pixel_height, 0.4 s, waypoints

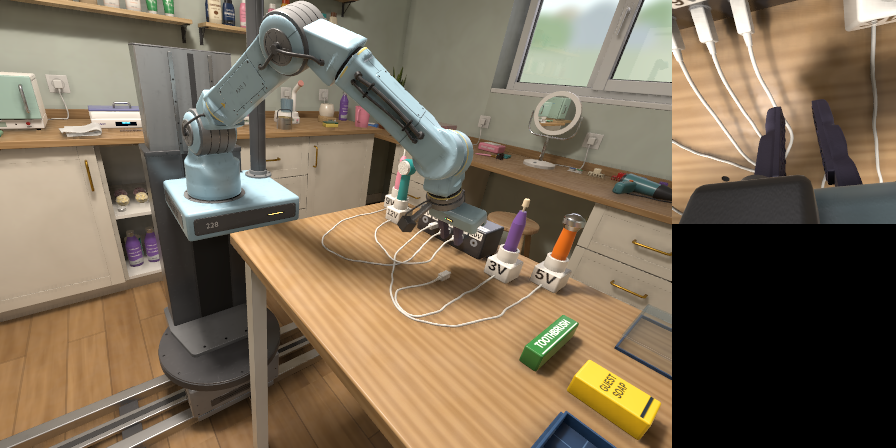R 259 288 607, 33 91 26, 60 1 -80, 22. Base. Camera 366, 3 42 90, 100 -8 0

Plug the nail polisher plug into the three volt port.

R438254058502497497500 B500500500
